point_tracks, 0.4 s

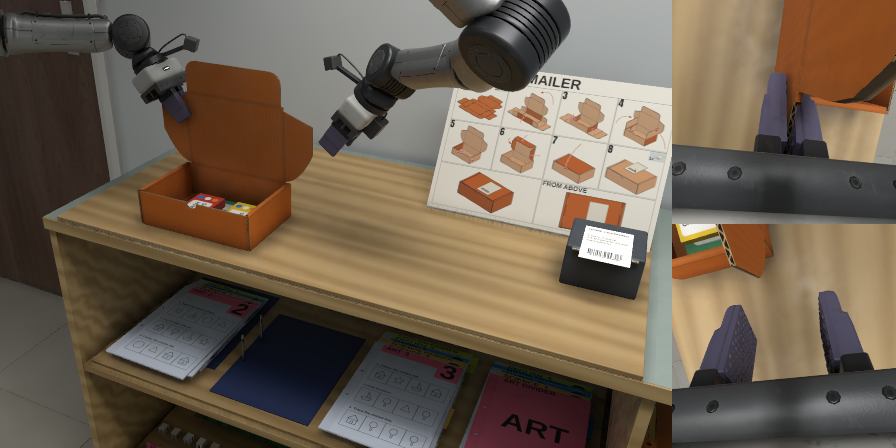R 3 -153 1194, -54 57 62, 47 -41 78, 50. L -300 -218 1296, 55 82 16, -41 43 -80, 3. Base. Camera 1404, 2 -88 -47
0: (374.9, 93.0, 1.119)
1: (327.7, 144.7, 1.167)
2: (345.7, 132.9, 1.221)
10: (146.8, 59.8, 1.277)
11: (179.6, 113.9, 1.287)
12: (186.4, 110.5, 1.305)
base: (0.000, 0.000, 0.000)

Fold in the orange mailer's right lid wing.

0: (360.5, 86.2, 1.152)
1: (313.9, 136.6, 1.196)
2: (330.1, 124.7, 1.252)
10: (146.5, 59.9, 1.277)
11: (179.8, 113.6, 1.288)
12: (185.8, 110.6, 1.304)
